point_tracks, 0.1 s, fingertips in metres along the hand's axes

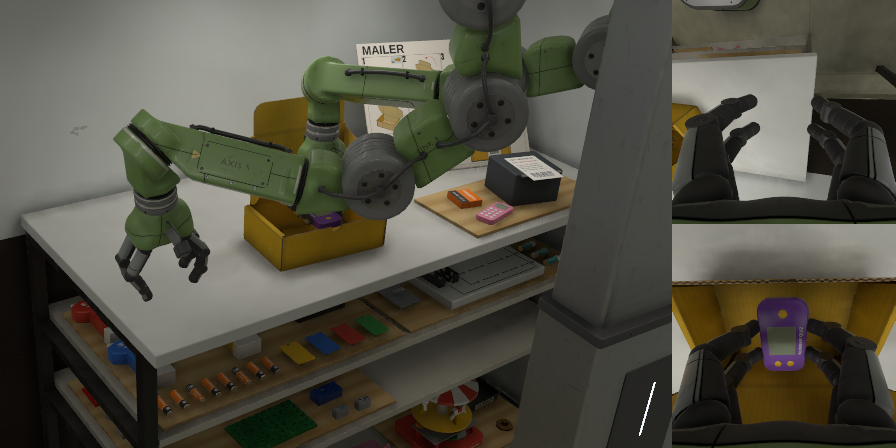R -33 -25 1710, -6 89 45, -83 21 -51, 48, tips 19 -33 146, 18 32 146, -18 32 146, -18 -33 146. L -258 79 1383, -4 74 68, -85 33 -41, 59, tips 19 37 146, 18 -38 146, -18 -38 146, -18 38 146. Base. Camera 826, 8 -89 -45
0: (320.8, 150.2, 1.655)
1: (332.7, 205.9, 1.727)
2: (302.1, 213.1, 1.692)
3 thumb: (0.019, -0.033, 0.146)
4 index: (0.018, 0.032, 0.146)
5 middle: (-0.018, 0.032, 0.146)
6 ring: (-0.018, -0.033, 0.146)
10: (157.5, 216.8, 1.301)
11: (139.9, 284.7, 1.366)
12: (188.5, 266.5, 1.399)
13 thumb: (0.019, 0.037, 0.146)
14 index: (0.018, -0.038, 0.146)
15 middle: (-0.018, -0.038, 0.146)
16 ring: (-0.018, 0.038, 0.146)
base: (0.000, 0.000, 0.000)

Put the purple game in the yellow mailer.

0: (320.0, 168.5, 1.672)
1: (328.0, 223.6, 1.741)
2: (304.2, 229.4, 1.714)
3 thumb: (0.019, -0.017, 0.142)
4 index: (0.018, 0.007, 0.138)
5 middle: (-0.018, 0.006, 0.139)
6 ring: (-0.018, -0.006, 0.138)
10: (157.9, 216.7, 1.301)
11: (140.1, 284.7, 1.366)
12: (188.9, 266.4, 1.398)
13 thumb: (0.019, 0.038, 0.146)
